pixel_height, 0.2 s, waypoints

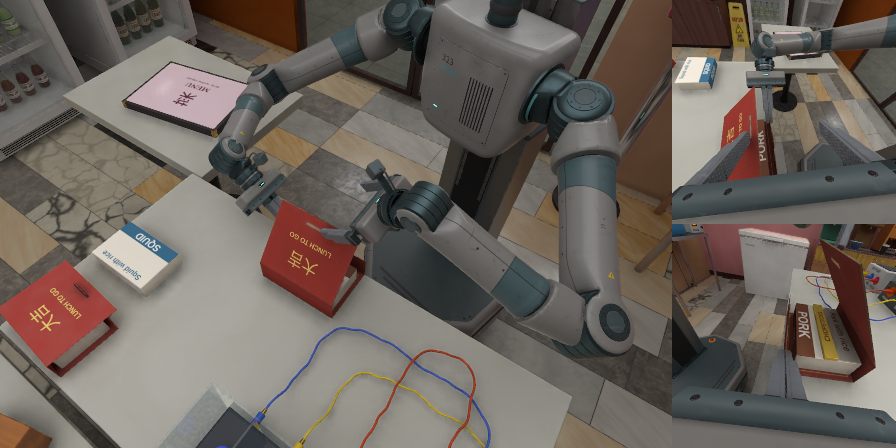R -86 892 673, 68 56 -48, -57 -1 -82, 0. L 25 726 609, -45 69 57, 62 -22 76, 128. Base. Camera 922, 0 79 62, 100 0 0

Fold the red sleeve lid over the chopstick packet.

R300231031500501501499 L364214138494502504500 B500500500
